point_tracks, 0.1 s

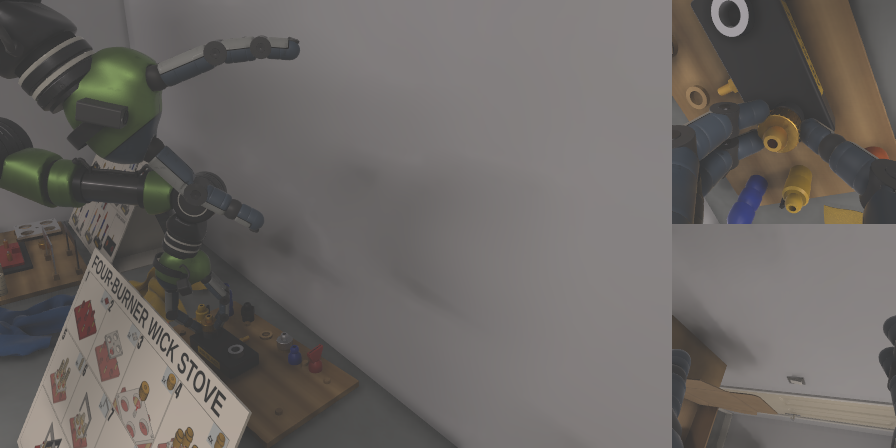R -61 -73 425, 97 18 18, 23 -91 -34, 126, tips 0 -75 146, 12 74 147, -12 74 147. L -229 174 901, 25 88 41, -94 31 -10, 20, tips 0 18 145, 12 -18 146, -12 -19 146. Base. Camera 562, 0 -93 -37
0: (112.0, 103.9, 0.404)
1: (246.4, 215.8, 0.450)
2: (278.9, 46.3, 0.401)
3: (0.000, -0.075, 0.146)
4: (0.012, 0.074, 0.147)
5: (-0.012, 0.074, 0.147)
10: (180.7, 263.9, 0.852)
11: (195.0, 324.9, 0.899)
12: (216.9, 317.4, 0.903)
13: (0.000, 0.018, 0.145)
14: (0.012, -0.018, 0.146)
15: (-0.012, -0.019, 0.146)
base: (0.000, 0.000, 0.000)

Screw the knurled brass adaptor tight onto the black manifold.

0: (112.3, 103.7, 0.404)
1: (246.4, 215.7, 0.450)
2: (279.1, 46.3, 0.401)
10: (185.9, 257.9, 0.872)
11: (200.8, 319.5, 0.911)
12: (211.4, 320.0, 0.898)
13: (0.000, 0.006, 0.141)
14: (0.012, -0.011, 0.144)
15: (-0.012, -0.011, 0.144)
